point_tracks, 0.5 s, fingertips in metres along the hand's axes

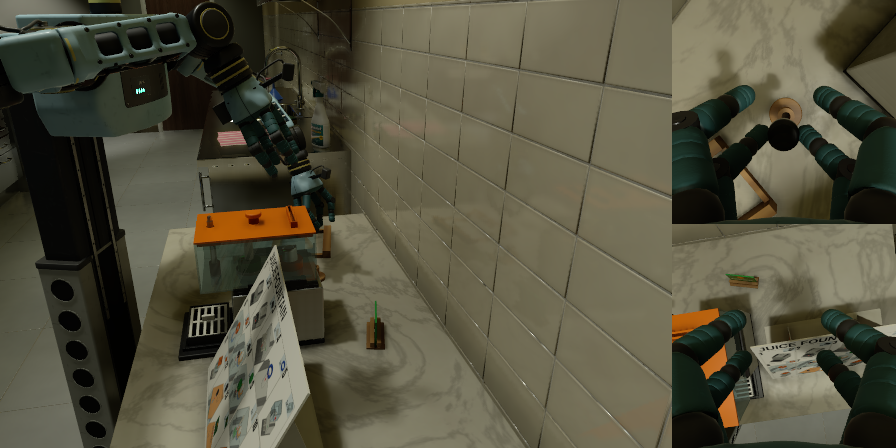R -88 -108 835, 48 80 35, 5 38 -93, 55, tips 19 -36 131, 19 35 131, -19 36 131, -19 -35 131. L -44 -6 1330, 33 94 11, -61 30 -73, 42, tips 18 29 131, 19 -29 131, -19 -19 133, -19 19 133. Base. Camera 1423, -1 -93 -38
0: (241.2, 91.0, 0.793)
1: (282.3, 151.1, 0.869)
2: (280.2, 162.8, 0.800)
3 thumb: (0.019, -0.036, 0.131)
4 index: (0.019, 0.035, 0.131)
5 middle: (-0.019, 0.036, 0.131)
6 ring: (-0.019, -0.035, 0.131)
10: (302.4, 177.0, 1.317)
11: (310.3, 224.3, 1.307)
12: (325.5, 217.2, 1.353)
13 thumb: (0.018, 0.029, 0.131)
14 index: (0.019, -0.029, 0.131)
15 middle: (-0.019, -0.019, 0.133)
16 ring: (-0.019, 0.019, 0.133)
base: (0.000, 0.000, 0.000)

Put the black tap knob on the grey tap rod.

0: (240.0, 91.1, 0.791)
1: (281.3, 151.3, 0.868)
2: (279.1, 162.9, 0.799)
4 index: (0.019, 0.036, 0.131)
5 middle: (-0.019, 0.035, 0.131)
10: (301.7, 176.9, 1.315)
11: (309.6, 224.2, 1.306)
12: (324.8, 217.1, 1.351)
15 middle: (-0.019, -0.005, 0.129)
16 ring: (-0.019, 0.005, 0.129)
base: (-0.014, -0.068, 0.165)
